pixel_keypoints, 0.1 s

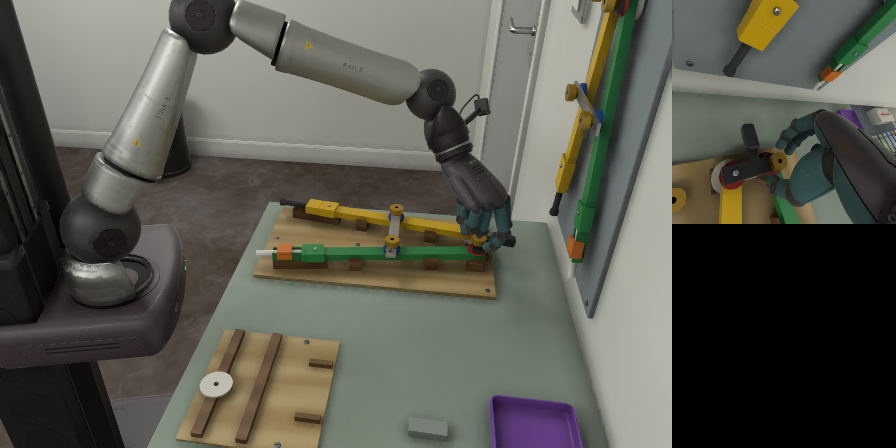R 230 17 938, 0 83 56, 65 42 -63, 34, tips 15 22 124, 23 71 125, 6 71 125, -10 40 66, -22 39 60. Base. Camera 593, -1 -84 -54

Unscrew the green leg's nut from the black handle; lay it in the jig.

R651417503636504503646527499t500504501i500496500m500495500r500500499l500500499 B500500500
